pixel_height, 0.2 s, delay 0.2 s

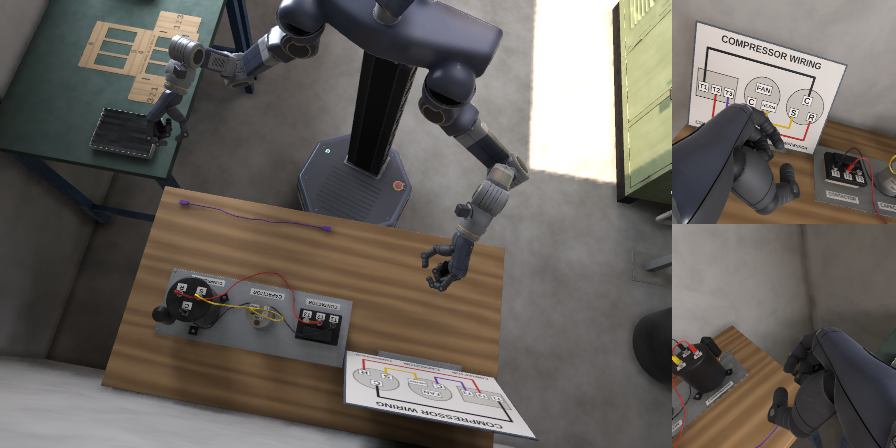R -375 1102 584, 27 65 -71, -94 0 -35, 10, tips 18 29 107, 18 65 108, 6 43 74, -10 41 66, -22 39 60. L 267 1097 246, -74 64 -18, -24 0 97, 9, tips 17 -29 107, 18 -64 107, 7 -43 74, -10 -40 66, -21 -39 59. Base. Camera 1360, 5 95 32, 100 -5 0

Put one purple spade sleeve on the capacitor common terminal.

R172144259500500500501t500501500i500500500m500500499r500500500l500500500 L423273263500500500501t500500500i500500500m500500500r500500500l501500500 B500501483
